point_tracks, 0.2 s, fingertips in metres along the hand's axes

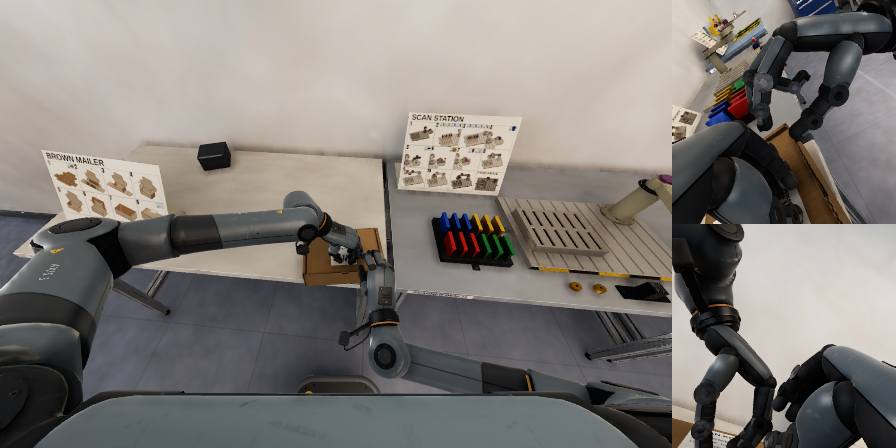R 74 104 595, -21 -34 92, 22 -93 -29, 19, tips 17 29 124, 25 64 124, 6 65 124, -13 40 66. L 27 102 654, 3 68 73, -100 7 -2, 13, tips 17 -32 124, 25 -62 125, 6 -62 124, -14 -63 121. Base. Head 0 51. Camera 671, 0 -63 -78
0: (380.6, 289.6, 0.485)
1: (360.9, 268.6, 0.601)
2: (364.6, 255.5, 0.590)
3 thumb: (0.017, 0.029, 0.124)
4 index: (0.025, 0.064, 0.124)
5 middle: (0.006, 0.065, 0.124)
6 ring: (-0.013, 0.040, 0.066)
10: (344.2, 231.1, 0.566)
11: (338.5, 258.4, 0.654)
12: (350.0, 257.5, 0.654)
13 thumb: (0.017, -0.032, 0.124)
14 index: (0.025, -0.062, 0.125)
15 middle: (0.006, -0.062, 0.124)
16 ring: (-0.014, -0.063, 0.121)
base: (0.000, 0.000, 0.000)
head: (0.002, 0.894)

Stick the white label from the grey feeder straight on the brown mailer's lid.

0: (386.0, 289.5, 0.482)
1: (365.1, 268.4, 0.598)
2: (368.9, 255.3, 0.587)
3 thumb: (0.018, 0.028, 0.123)
4 index: (0.025, 0.065, 0.124)
6 ring: (-0.013, 0.040, 0.067)
10: (343.8, 231.6, 0.568)
11: (338.1, 258.7, 0.655)
12: (349.6, 257.9, 0.656)
13 thumb: (0.017, -0.031, 0.124)
15 middle: (0.006, -0.063, 0.125)
head: (-0.001, 0.894)
